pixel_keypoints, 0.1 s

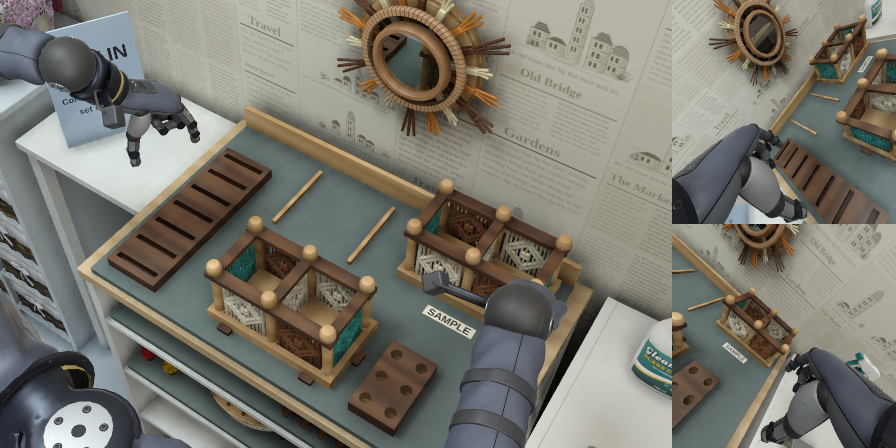R 226 150 1078, -1 65 76, 47 -67 58, 58, tips 15 -3 125, 14 96 126, 6 44 74, -10 41 66, -21 39 60. L -265 -119 1272, -1 65 76, -85 40 -35, 58, tips 15 3 124, 15 -96 126, 6 -44 74, -10 -40 66, -21 -39 60. Base. Camera 1931, 1 -65 -76

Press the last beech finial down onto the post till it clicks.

done
